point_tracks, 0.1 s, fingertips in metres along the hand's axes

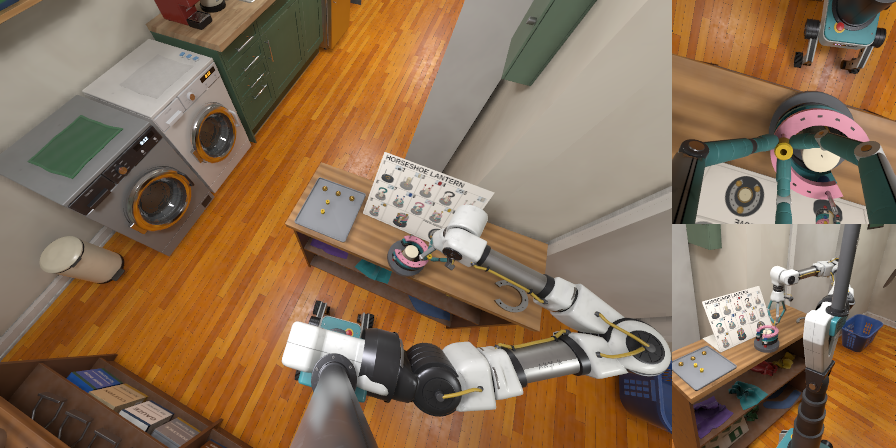R 341 120 896, 1 42 91, -79 -55 26, 14, tips 0 -13 199, 11 7 199, -12 7 199. Base. Camera 1014, -1 -42 -91
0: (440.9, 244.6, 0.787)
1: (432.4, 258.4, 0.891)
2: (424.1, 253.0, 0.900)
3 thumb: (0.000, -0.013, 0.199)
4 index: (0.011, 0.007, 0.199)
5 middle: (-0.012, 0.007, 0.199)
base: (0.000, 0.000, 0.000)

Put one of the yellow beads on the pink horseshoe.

0: (438.7, 246.5, 0.802)
1: (428.9, 258.8, 0.908)
2: (424.1, 255.6, 0.914)
3 thumb: (0.000, -0.008, 0.198)
4 index: (0.003, 0.003, 0.197)
5 middle: (-0.004, 0.001, 0.196)
